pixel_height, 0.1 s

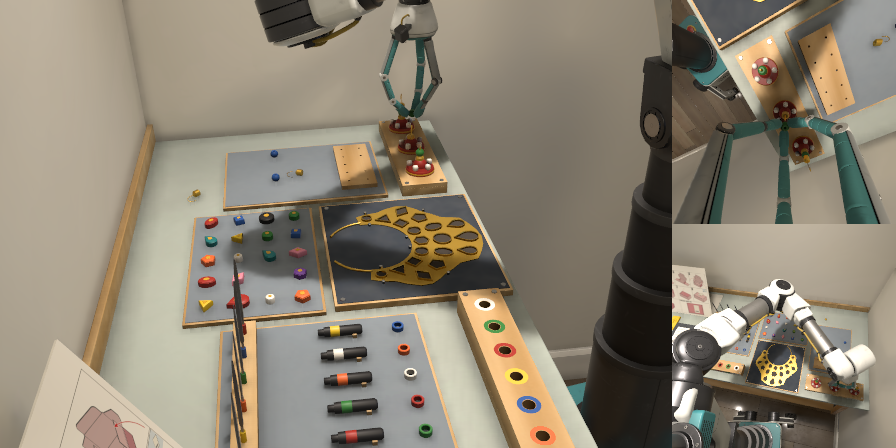R 121 558 1296, 0 100 0, -64 0 77, 10, tips 0 -10 199, 11 7 199, -9 6 199. Base. Camera 658, -2 53 85, 100 4 0

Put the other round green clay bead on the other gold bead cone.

R412113093500500500490t500507497i489495496m511494496 B500500500
